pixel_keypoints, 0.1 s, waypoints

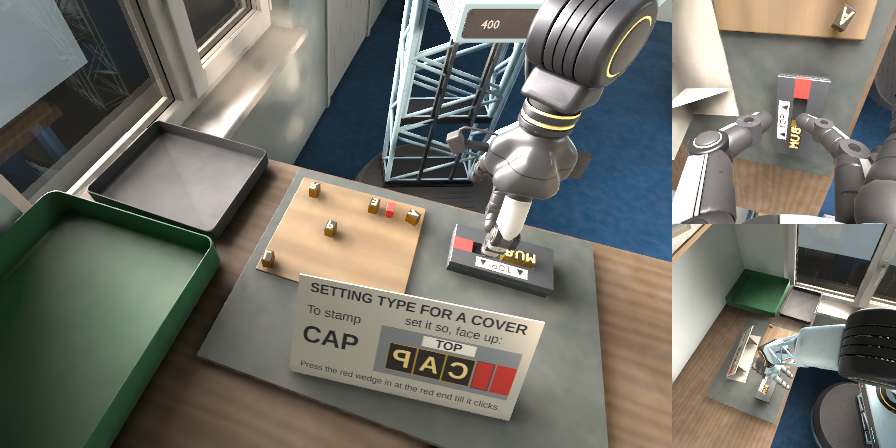R 234 12 566, -5 72 69, 29 -65 70, 29, tips 0 -27 176, 30 124 157, 0 25 178, -30 124 158. Camera 568, 1 -59 -81

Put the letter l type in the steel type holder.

R647401502619524485621491496t500500500i500500500m500500500r500501499
